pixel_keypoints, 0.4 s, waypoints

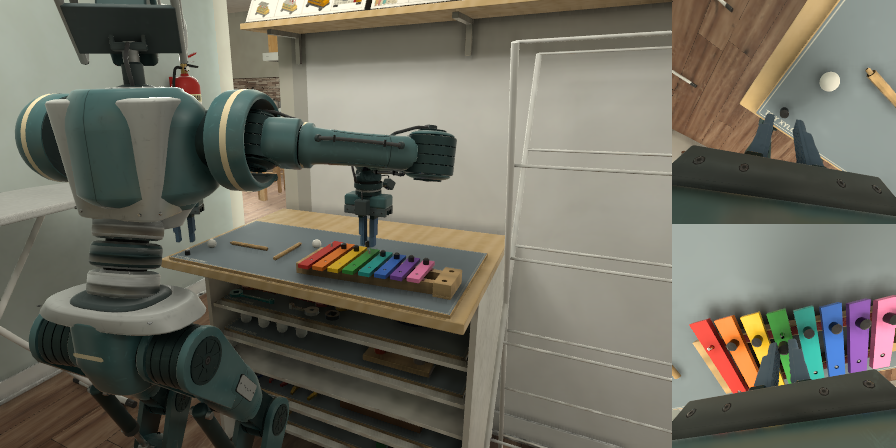R 81 43 1152, 2 96 28, 87 12 -48, 14. L -425 38 1294, 2 96 29, 100 0 -6, 28. Base. Camera 460, -2 -96 -29

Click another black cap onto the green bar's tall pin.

R531456504527525502536526505 L345457500 B500500500
